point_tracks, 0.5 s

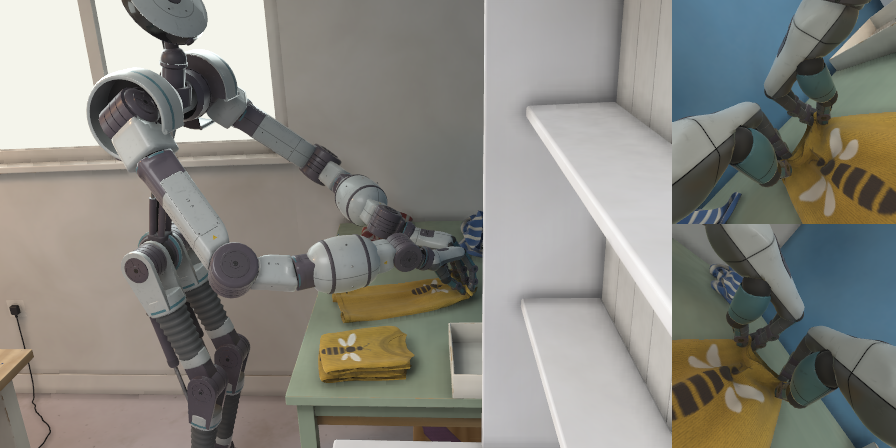R 362 173 1924, 53 78 34, 71 -62 33, 0, tips 23 45 154, 26 67 156, 5 63 155. L 347 140 2016, 52 78 35, -82 34 47, 0, tips 19 -43 153, 28 -63 155, 7 -64 156. Base. Camera 1685, -7 -93 -35
0: (443.7, 251.9, 1.883)
1: (461.6, 286.9, 1.921)
2: (466.2, 282.2, 1.928)
3: (0.023, 0.045, 0.154)
4: (0.026, 0.067, 0.156)
5: (0.005, 0.063, 0.155)
10: (433.7, 239.0, 1.975)
11: (449.9, 271.6, 2.021)
12: (456.0, 269.5, 2.012)
13: (0.019, -0.043, 0.153)
14: (0.028, -0.063, 0.155)
15: (0.007, -0.064, 0.156)
base: (0.000, 0.000, 0.000)

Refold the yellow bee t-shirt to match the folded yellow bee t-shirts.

0: (453.4, 246.0, 1.927)
1: (469.8, 278.6, 1.975)
2: (473.2, 273.6, 1.984)
3: (0.025, 0.078, 0.140)
4: (0.029, 0.043, 0.146)
5: (0.007, 0.051, 0.149)
10: (436.4, 234.3, 2.016)
11: (451.0, 264.9, 2.071)
12: (457.0, 262.3, 2.065)
13: (0.025, -0.076, 0.140)
14: (0.029, -0.041, 0.145)
15: (0.006, -0.052, 0.149)
